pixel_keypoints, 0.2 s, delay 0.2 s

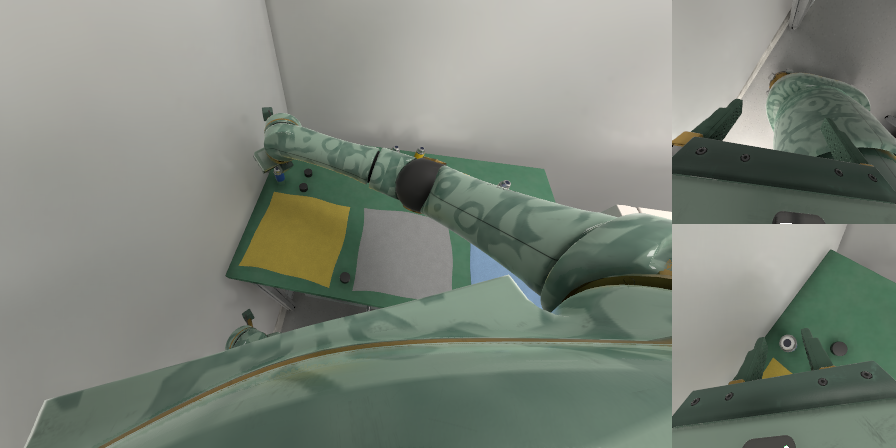R -178 -178 655, -34 -1 94, 80 -53 29, 48. L -204 380 695, -1 48 88, 97 -21 12, 110. Base. Camera 1351, 0 -48 -88

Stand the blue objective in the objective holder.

R445397528
